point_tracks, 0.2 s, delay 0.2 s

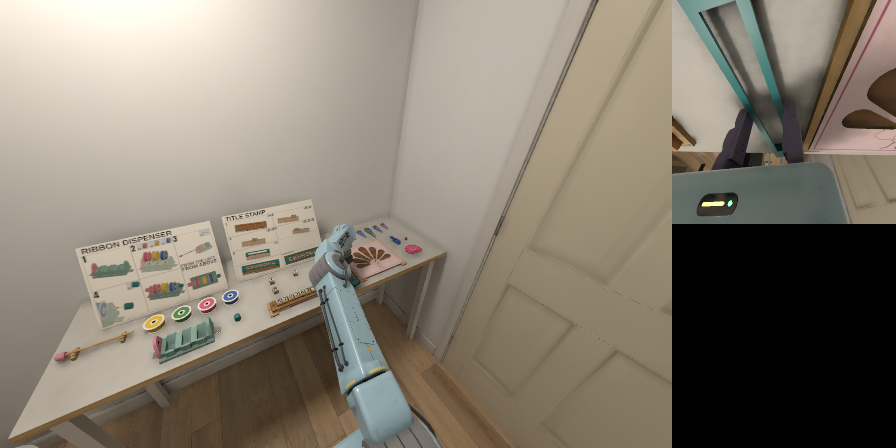R 34 212 1050, 1 87 50, 72 -35 60, 35. Camera 730, 0 -86 -50
0: (342.5, 247.4, 0.990)
1: (338.2, 271.0, 1.034)
2: (346.4, 265.5, 1.067)

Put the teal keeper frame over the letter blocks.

0: (342.6, 245.3, 0.984)
1: (339.0, 268.6, 1.031)
2: (345.7, 264.1, 1.058)
